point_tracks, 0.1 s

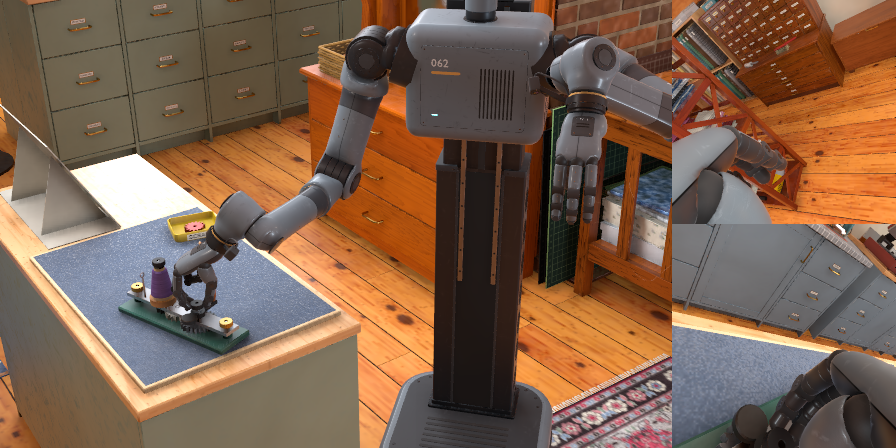R -284 159 1934, 4 89 45, -99 0 10, 19, tips 16 29 123, 25 65 124, 6 63 124, -13 40 61. L 373 -42 1523, 4 89 45, 28 -44 85, 96, tips 17 13 122, 29 -106 123, 6 -107 125, -18 -107 121. Base. Camera 1094, -3 -89 -45
0: (189.4, 249.2, 1.880)
1: (205.3, 300.9, 1.932)
2: (186.8, 300.8, 1.935)
3: (0.016, 0.029, 0.123)
4: (0.025, 0.065, 0.124)
5: (0.006, 0.063, 0.124)
6: (-0.013, 0.040, 0.061)
10: (571.6, 127.0, 1.469)
11: (568.6, 182.1, 1.573)
12: (563.5, 212.4, 1.474)
13: (0.017, 0.013, 0.122)
14: (0.029, -0.106, 0.123)
15: (0.006, -0.107, 0.125)
16: (-0.018, -0.107, 0.121)
base: (0.000, 0.000, 0.000)

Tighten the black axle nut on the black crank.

0: (189.1, 249.4, 1.878)
1: (199.6, 302.5, 1.926)
2: (190.9, 299.3, 1.939)
3: (0.018, 0.041, 0.120)
4: (0.025, 0.061, 0.123)
5: (0.006, 0.059, 0.123)
6: (-0.013, 0.040, 0.059)
10: (570.9, 127.0, 1.469)
11: (568.0, 182.0, 1.573)
12: (562.8, 212.3, 1.474)
base: (0.000, 0.000, -0.001)
